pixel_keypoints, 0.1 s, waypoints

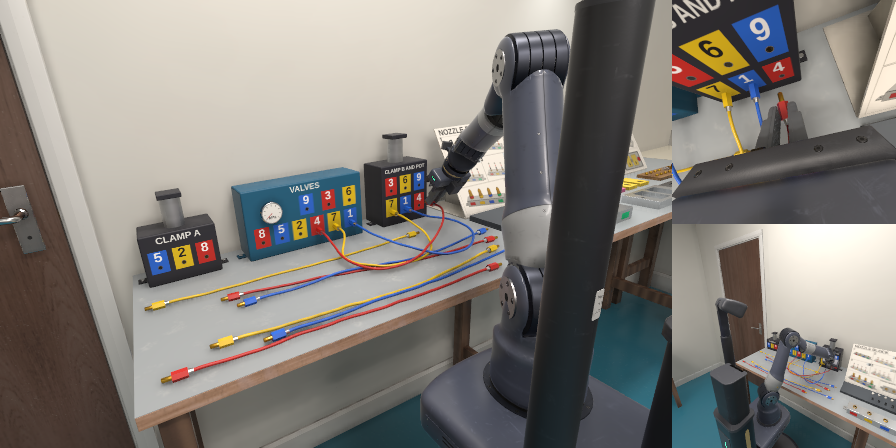R 285 -73 1114, -23 56 80, 89 -20 40, 13. Base. Camera 398, -7 -94 -33

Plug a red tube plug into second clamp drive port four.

R612427512591467513595465509 B500500500
